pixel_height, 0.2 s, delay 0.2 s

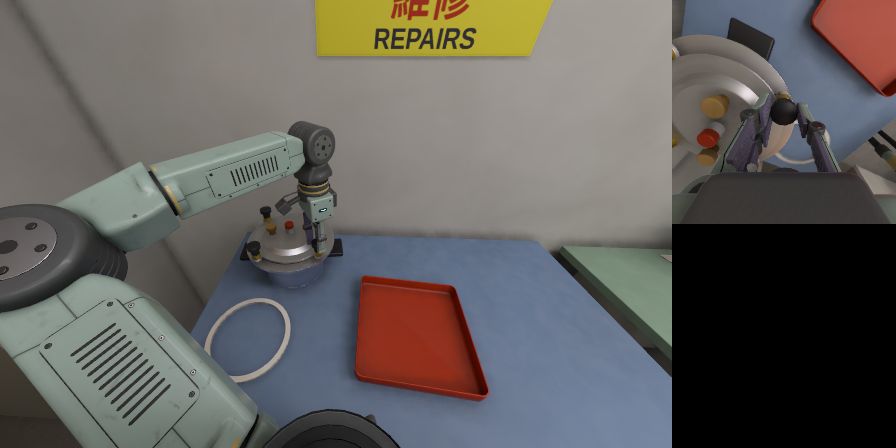R -46 381 421, 0 100 0, 46 0 -89, 32. Base. Camera 560, 0 61 79, 100 0 0

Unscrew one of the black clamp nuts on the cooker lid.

R317240179500506500511 B500500500
